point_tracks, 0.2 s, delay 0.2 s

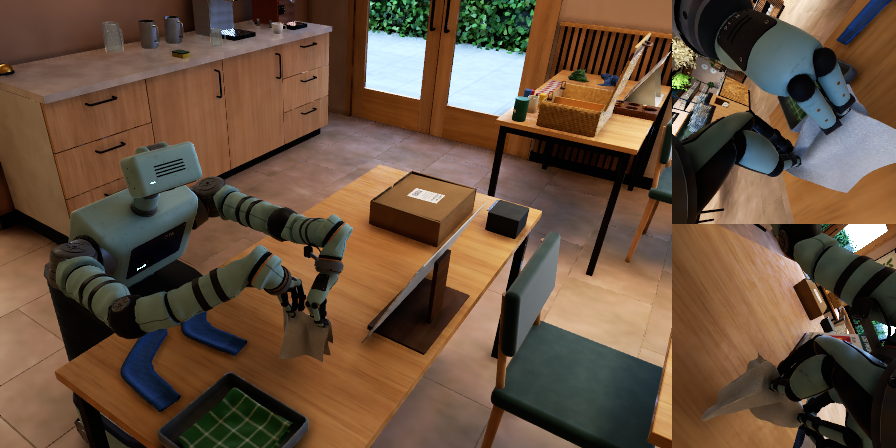R -97 203 1259, 15 90 42, 45 -44 78, 0, tips 13 32 104, 17 44 103, 3 43 107. L -33 223 1227, 14 90 42, 43 -44 79, 0, tips 15 -30 105, 18 -41 105, 4 -40 105. Base. Camera 968, 2 -87 -50
0: (283.9, 265.6, 1.209)
1: (291.2, 312.4, 1.251)
2: (295.6, 307.6, 1.267)
3: (0.013, 0.032, 0.104)
4: (0.017, 0.044, 0.103)
5: (0.003, 0.043, 0.107)
10: (312.0, 275.9, 1.177)
11: (322.5, 318.4, 1.235)
12: (318.5, 323.6, 1.219)
13: (0.015, -0.030, 0.105)
14: (0.018, -0.041, 0.105)
15: (0.004, -0.040, 0.105)
base: (0.000, 0.000, 0.000)

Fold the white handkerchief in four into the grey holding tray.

0: (284.6, 265.2, 1.207)
1: (292.3, 312.3, 1.248)
2: (296.7, 307.4, 1.264)
3: (0.018, 0.065, 0.085)
4: (0.017, 0.027, 0.094)
5: (0.005, 0.025, 0.097)
10: (312.7, 276.0, 1.174)
11: (323.7, 318.7, 1.232)
12: (319.8, 323.8, 1.216)
13: (0.018, -0.067, 0.084)
14: (0.015, -0.018, 0.091)
15: (0.004, -0.029, 0.098)
